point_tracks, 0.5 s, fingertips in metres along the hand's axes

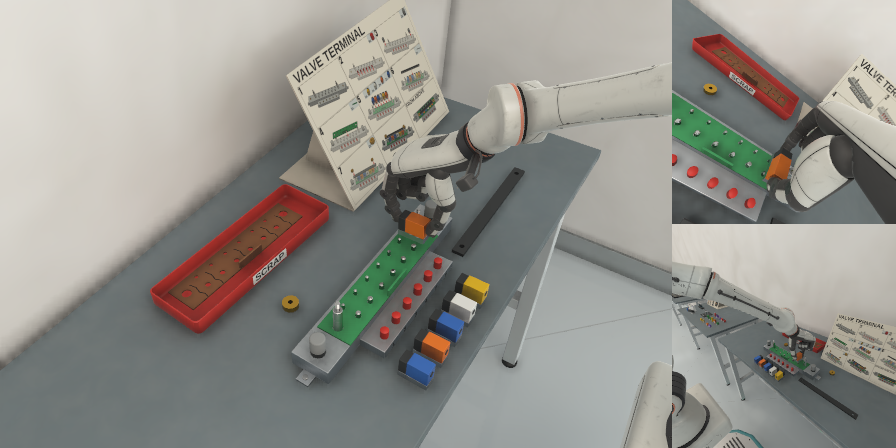R 140 -6 1120, 3 73 69, -82 -38 43, 26, tips 21 35 176, 22 102 178, 9 64 89, -14 59 80, -31 59 72. Base. Camera 1695, -1 -72 -69
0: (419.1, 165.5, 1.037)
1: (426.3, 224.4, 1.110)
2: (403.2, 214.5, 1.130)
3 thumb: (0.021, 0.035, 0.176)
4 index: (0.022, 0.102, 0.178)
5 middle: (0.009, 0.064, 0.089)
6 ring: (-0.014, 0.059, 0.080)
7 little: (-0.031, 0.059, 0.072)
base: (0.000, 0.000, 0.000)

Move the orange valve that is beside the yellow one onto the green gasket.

0: (412.2, 168.9, 1.047)
1: (414.9, 225.2, 1.124)
2: (399.5, 218.3, 1.137)
3 thumb: (0.023, 0.058, 0.170)
4 index: (0.024, 0.080, 0.173)
6 ring: (-0.015, 0.060, 0.079)
7 little: (-0.030, 0.059, 0.073)
